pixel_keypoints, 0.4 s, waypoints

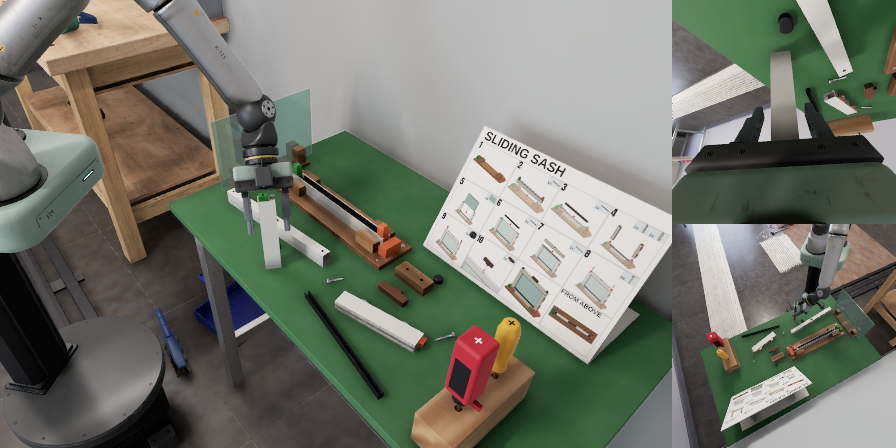R -131 6 997, 11 99 2, 98 -11 14, 59. Base. Camera 742, 0 -77 -63

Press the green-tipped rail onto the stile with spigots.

R426410440411500494452494494 B500500500
